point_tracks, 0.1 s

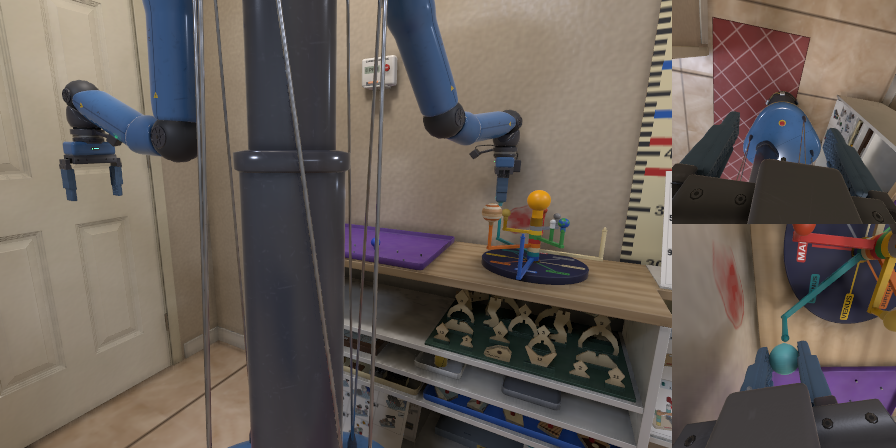R 514 -84 1153, 1 98 21, -36 20 -91, 30. L -588 -75 906, -2 97 23, 52 -18 83, 94. Base. Camera 339, -1 -98 -21
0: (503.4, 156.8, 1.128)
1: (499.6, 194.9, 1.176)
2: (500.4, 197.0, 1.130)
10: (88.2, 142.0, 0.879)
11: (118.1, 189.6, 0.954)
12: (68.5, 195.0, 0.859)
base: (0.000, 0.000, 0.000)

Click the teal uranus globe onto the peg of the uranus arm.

0: (503.5, 158.8, 1.127)
1: (500.0, 197.5, 1.162)
2: (500.3, 198.4, 1.143)
10: (88.2, 142.0, 0.879)
11: (118.0, 189.7, 0.954)
12: (68.4, 195.0, 0.859)
